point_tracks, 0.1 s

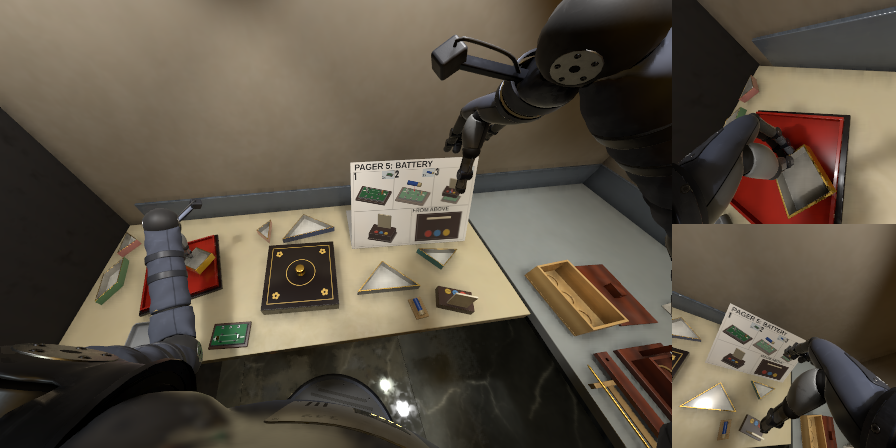R 210 -104 391, 0 65 76, 19 -75 63, 96, tips 15 -12 123, 21 106 124, 4 106 125, -13 107 122, -28 104 102. L -485 98 732, 13 69 71, 89 23 -39, 0, tips 15 -41 124, 23 -54 125, 6 -53 125, -10 -43 56, -22 -41 51. Base. Camera 679, 0 -65 -76
0: (491.9, 86.9, 0.300)
1: (460.5, 184.4, 0.354)
2: (450.7, 145.6, 0.428)
3: (0.015, -0.012, 0.123)
4: (0.021, 0.106, 0.124)
5: (0.004, 0.106, 0.125)
6: (-0.013, 0.107, 0.122)
7: (-0.028, 0.104, 0.102)
10: (161.7, 228.3, 0.647)
11: (188.5, 254.0, 0.729)
12: (184.6, 252.3, 0.736)
13: (0.015, -0.041, 0.124)
14: (0.023, -0.054, 0.125)
15: (0.006, -0.053, 0.125)
16: (-0.010, -0.043, 0.056)
17: (-0.022, -0.041, 0.051)
base: (0.000, 0.000, 0.000)

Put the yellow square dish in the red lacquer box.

0: (492.0, 86.9, 0.299)
1: (460.6, 184.5, 0.354)
2: (450.7, 145.6, 0.428)
10: (163.7, 229.2, 0.652)
11: (190.1, 254.5, 0.734)
12: (186.3, 252.8, 0.741)
13: (0.017, -0.061, 0.116)
14: (0.022, -0.046, 0.121)
15: (0.005, -0.044, 0.120)
16: (-0.010, -0.044, 0.055)
17: (-0.021, -0.041, 0.051)
